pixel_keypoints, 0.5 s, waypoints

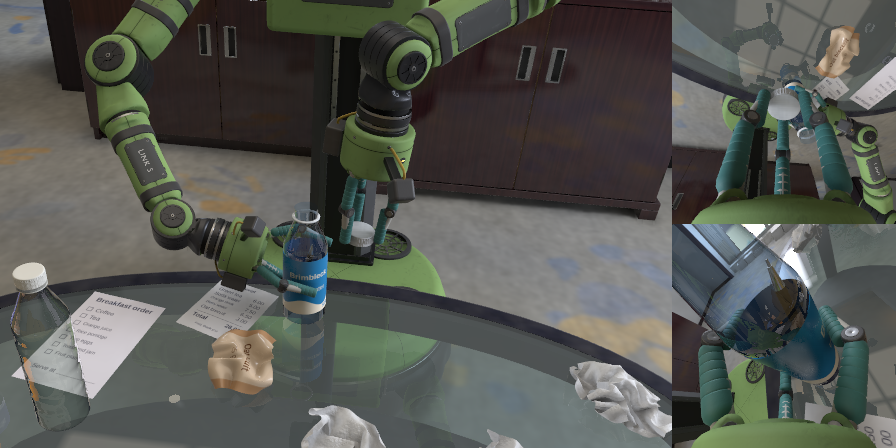R -28 74 990, 95 32 6, -12 53 -84, 85. L 32 5 838, -15 83 54, -73 27 -63, 38. Camera 666, 5 -84 -54

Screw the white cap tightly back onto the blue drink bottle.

R406534500486544498476600502 L496331571471460565484437568
